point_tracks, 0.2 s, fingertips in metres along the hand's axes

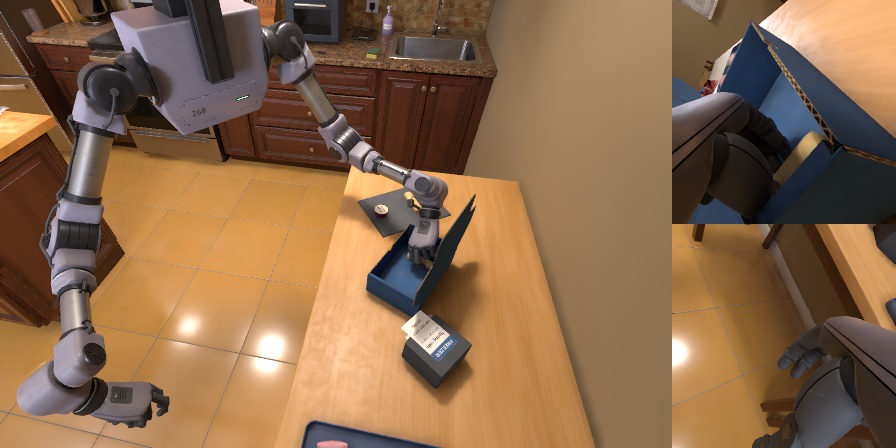R -443 425 770, -15 80 57, 91 -11 39, 70, tips 15 4 124, 24 89 125, 5 89 125, -11 40 66, -27 38 59. L 270 115 1068, 27 84 47, 61 -52 59, 22, tips 15 -27 124, 22 -64 125, 5 -63 125, -12 -43 56, -28 -40 51. Base. Camera 858, 0 -71 -71
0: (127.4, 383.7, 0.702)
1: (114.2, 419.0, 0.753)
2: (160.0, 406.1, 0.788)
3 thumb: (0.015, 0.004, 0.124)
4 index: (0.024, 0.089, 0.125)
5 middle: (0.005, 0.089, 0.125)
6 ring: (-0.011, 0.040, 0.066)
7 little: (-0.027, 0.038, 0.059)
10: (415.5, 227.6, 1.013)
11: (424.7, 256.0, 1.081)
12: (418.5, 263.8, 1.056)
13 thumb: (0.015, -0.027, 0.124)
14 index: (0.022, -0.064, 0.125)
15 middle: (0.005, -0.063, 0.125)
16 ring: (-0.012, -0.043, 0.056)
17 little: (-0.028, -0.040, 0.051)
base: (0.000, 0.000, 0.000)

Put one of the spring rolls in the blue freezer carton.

7 little: (-0.027, 0.038, 0.058)
10: (415.6, 227.3, 1.010)
11: (424.9, 255.7, 1.079)
12: (418.5, 263.8, 1.054)
13 thumb: (0.015, -0.026, 0.124)
14 index: (0.022, -0.065, 0.125)
15 middle: (0.005, -0.064, 0.125)
17 little: (-0.027, -0.040, 0.051)
